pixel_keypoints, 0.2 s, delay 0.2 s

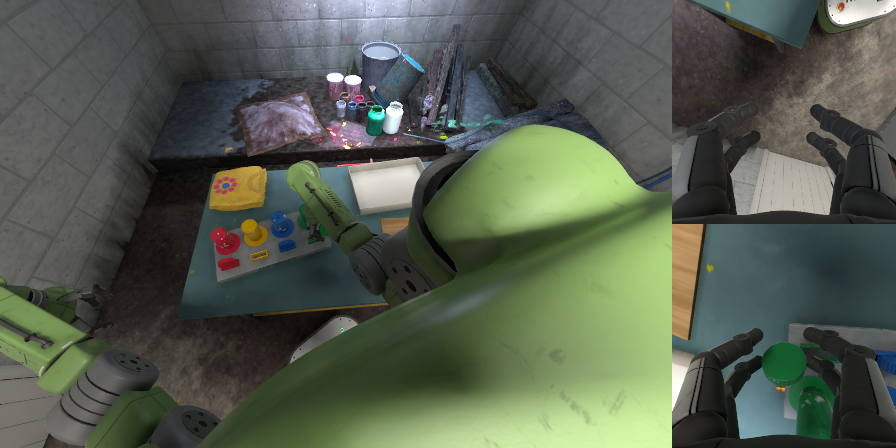R -28 26 791, 23 61 76, -90 42 -6, 44, tips 19 -30 146, 18 30 146, -18 32 147, -18 -32 147. L -628 240 596, 0 48 88, 39 81 -44, 57, tips 19 36 147, 18 -37 147, -18 -37 147, -18 36 147. Base. Head -37 60. Camera 796, 0 -49 -87

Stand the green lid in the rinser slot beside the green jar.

R474491476488510503468519495t500500500i500500500m500483496r500518496 L214623499264653502266614496t500501500i500500500m500500500r500501500 B500500500
